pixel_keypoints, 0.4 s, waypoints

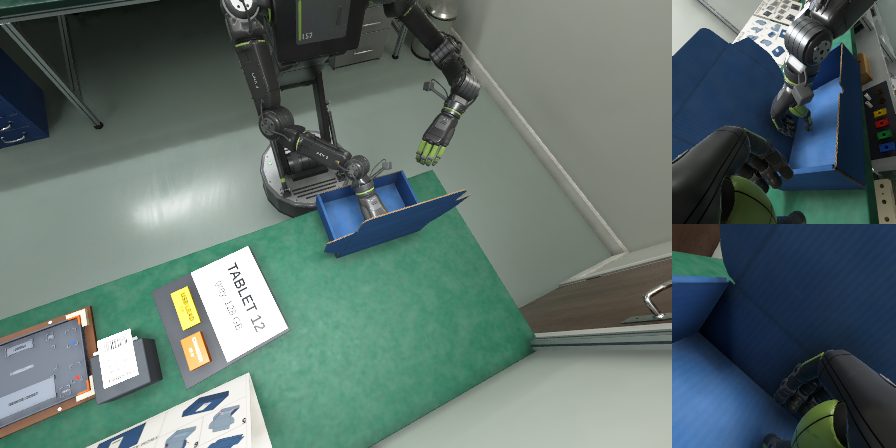R 140 17 1007, 6 63 77, 52 64 -56, 29, tips 15 25 124, 21 70 126, 4 69 125, -12 71 122, -28 72 109. L 284 -220 987, -10 62 78, 58 -60 55, 31, tips 15 -24 124, 21 -70 125, 4 -70 125, -12 -71 122, -28 -73 110. Base. Camera 1740, 10 -38 -92

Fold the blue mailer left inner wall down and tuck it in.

R548489490541515494552533488t499497501i500500500m500503500r500500500l500500500 L604348497592389502586403495i500500500m500500501r500500500l501500500
